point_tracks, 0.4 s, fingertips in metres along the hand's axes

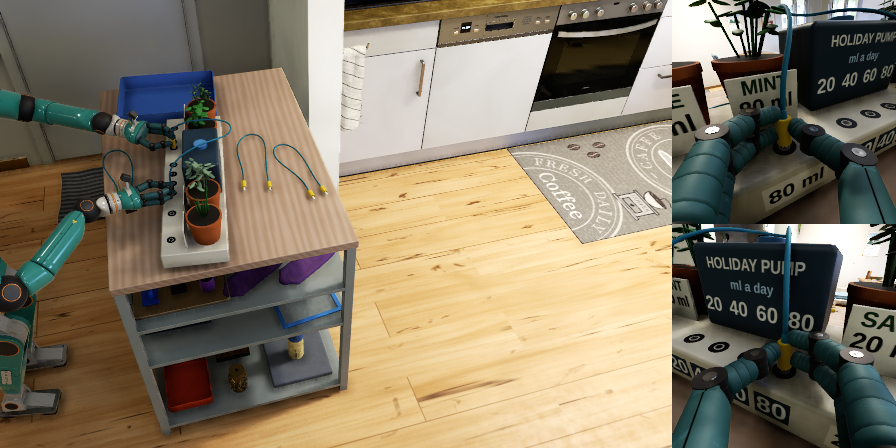R -493 -108 1827, 83 -30 47, 55 51 -66, 5, tips 0 -11 144, 12 11 146, -12 12 146. L -530 -266 1987, 96 26 -13, -28 74 -61, 5, tips 0 12 144, 12 -10 146, -12 -12 147. Base. Camera 1293, 2 -71 -70
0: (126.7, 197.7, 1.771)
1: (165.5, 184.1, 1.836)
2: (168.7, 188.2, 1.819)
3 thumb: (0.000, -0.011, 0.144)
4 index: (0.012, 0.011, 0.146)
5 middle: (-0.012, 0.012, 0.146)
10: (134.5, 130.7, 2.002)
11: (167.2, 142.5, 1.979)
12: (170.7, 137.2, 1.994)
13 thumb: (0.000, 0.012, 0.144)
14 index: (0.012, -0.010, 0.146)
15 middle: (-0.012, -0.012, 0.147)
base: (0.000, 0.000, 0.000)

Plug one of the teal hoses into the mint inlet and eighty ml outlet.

0: (127.4, 200.5, 1.779)
1: (166.4, 187.9, 1.843)
2: (168.9, 191.1, 1.829)
3 thumb: (0.000, 0.018, 0.126)
4 index: (0.012, -0.013, 0.134)
5 middle: (-0.012, -0.013, 0.133)
10: (135.3, 133.7, 2.010)
11: (168.2, 145.4, 1.990)
12: (171.0, 141.3, 2.002)
13 thumb: (0.000, -0.018, 0.126)
14 index: (0.012, 0.014, 0.134)
15 middle: (-0.012, 0.015, 0.133)
